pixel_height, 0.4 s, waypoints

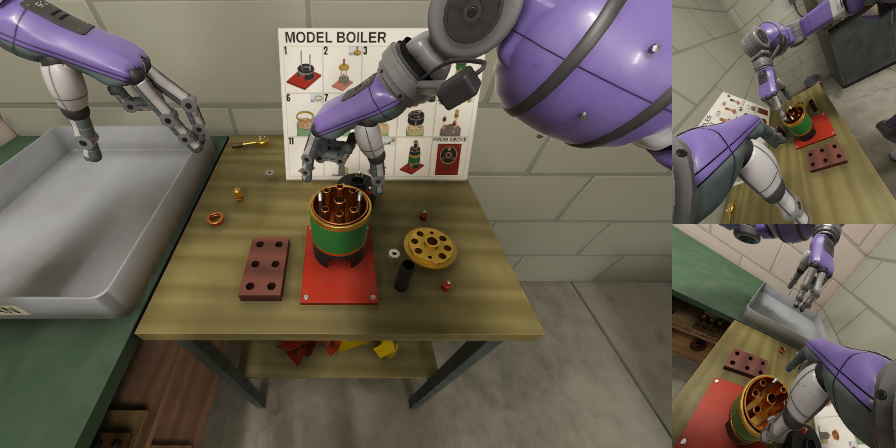R 8 244 302, -2 100 -1, -97 -1 26, 59, tips 15 -3 125, 15 98 126, 6 44 74, -10 40 66. L -224 178 286, 0 100 0, -97 0 -26, 96, tips 15 10 124, 24 -102 126, 6 -104 126, -10 -40 66. Base. Head 0 48. Camera 412, 0 74 67, 100 0 0

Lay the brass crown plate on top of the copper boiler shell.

R373176171500492500474t500518484i501480483m500500500r500500500 L144144234500500500499t500500500i500498500m500500500r500500500
